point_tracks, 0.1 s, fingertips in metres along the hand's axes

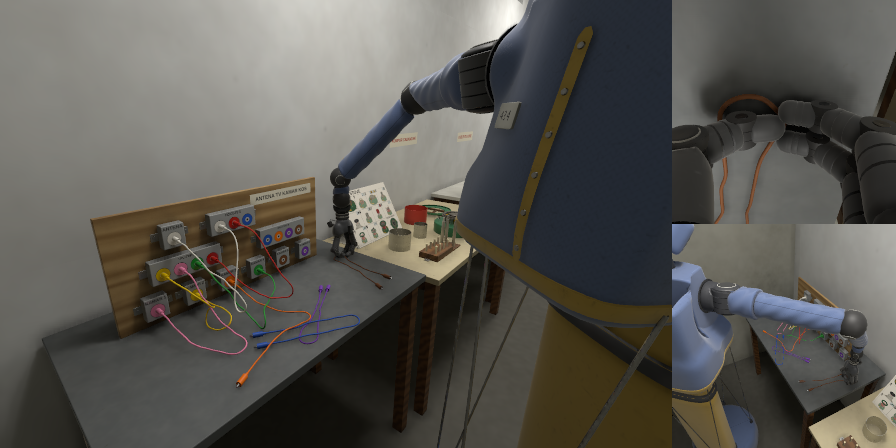R 37 146 1496, 5 96 27, 67 -23 70, 0, tips 0 -11 158, 15 4 159, -15 4 161. Base. Camera 610, 0 -95 -31
0: (342.0, 230.0, 1.464)
1: (341.7, 256.0, 1.489)
2: (344.6, 254.7, 1.504)
3 thumb: (0.000, -0.011, 0.158)
4 index: (0.015, 0.004, 0.159)
5 middle: (-0.015, 0.004, 0.161)
base: (0.000, 0.000, 0.000)

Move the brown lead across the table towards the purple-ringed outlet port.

0: (341.8, 230.3, 1.463)
1: (341.5, 256.3, 1.489)
2: (344.4, 255.0, 1.503)
3 thumb: (0.000, -0.008, 0.155)
4 index: (0.015, 0.006, 0.158)
5 middle: (-0.015, 0.004, 0.158)
